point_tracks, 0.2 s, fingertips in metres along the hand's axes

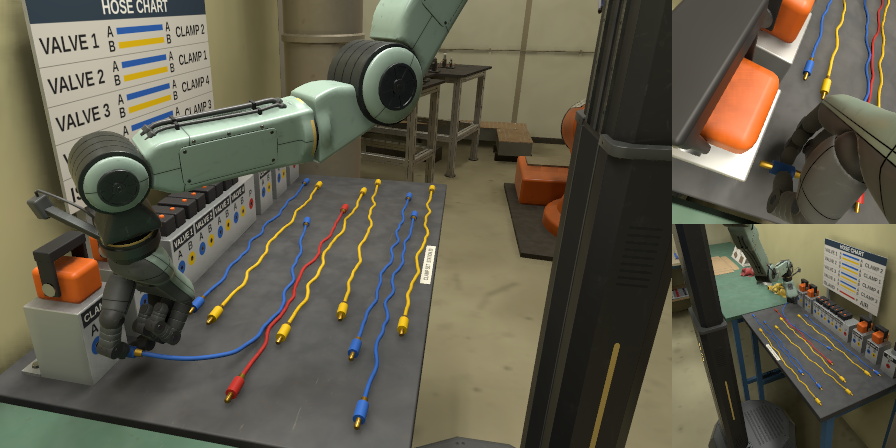R -264 173 680, -24 97 2, 35 6 93, 1, tips 23 41 129, 25 68 131, 8 54 75, -14 52 67. Base. Camera 462, 0 -92 -39
0: (150.1, 267.0, 0.677)
1: (122.5, 359.3, 0.670)
2: (134.3, 356.4, 0.690)
3 thumb: (0.023, 0.041, 0.129)
4 index: (0.025, 0.068, 0.131)
5 middle: (0.008, 0.054, 0.075)
6 ring: (-0.014, 0.052, 0.067)
base: (0.000, 0.000, 0.000)

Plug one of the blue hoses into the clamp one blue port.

0: (147.8, 264.7, 0.676)
1: (120.9, 356.8, 0.671)
2: (132.8, 354.3, 0.689)
3 thumb: (0.024, 0.052, 0.124)
4 index: (0.027, 0.058, 0.125)
